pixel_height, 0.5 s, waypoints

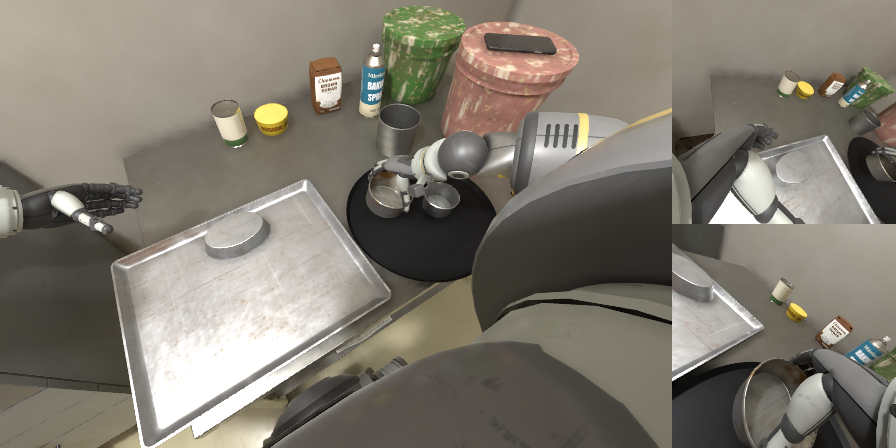R 116 479 404, -9 100 -2, -60 -4 80, 81, tips 13 -18 100, 18 92 102, 3 90 105, -10 87 102, -23 85 87. L -324 351 259, 87 49 3, 28 -45 -85, 81, tips 13 25 95, 18 -103 96, 3 -103 96, -11 -104 94, -24 -100 76. Camera 563, 0 83 55, 100 0 0

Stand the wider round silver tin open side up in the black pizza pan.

R385202041501501490499t497512503i499490503m501488501r501496501l500501499 L127209212500500500500t500501500i500500500m500500500r500500499l500500500
